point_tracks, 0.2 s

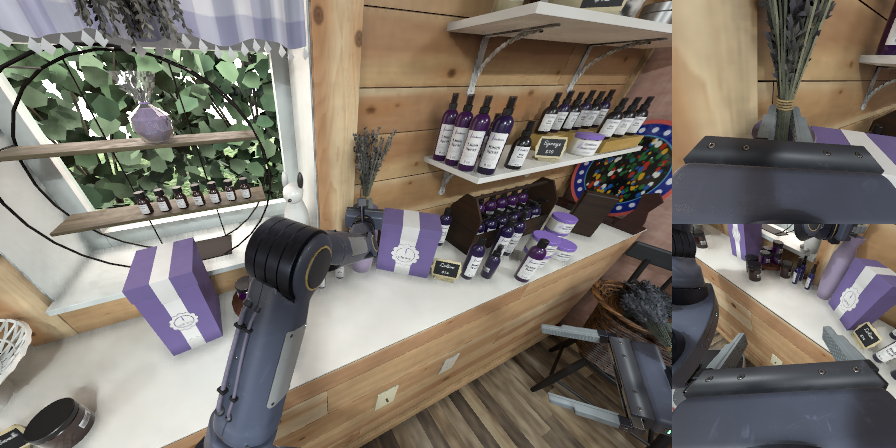R 391 248 403, -75 8 66, 44 -69 58, 110. L 100 -75 761, 15 -60 78, 99 9 -13, 20. Camera 647, 0 -84 -55
0: (667.9, 388.0, 0.324)
1: (557.6, 402.4, 0.365)
2: (548.5, 326.4, 0.441)
10: (362.5, 222.0, 0.668)
11: (370.5, 201.2, 0.759)
12: (358.6, 200.4, 0.764)

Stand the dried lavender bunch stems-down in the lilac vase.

0: (667.8, 388.1, 0.324)
1: (557.6, 402.4, 0.365)
2: (548.5, 326.4, 0.441)
10: (362.3, 221.9, 0.668)
11: (372.8, 201.4, 0.758)
12: (356.2, 200.2, 0.765)
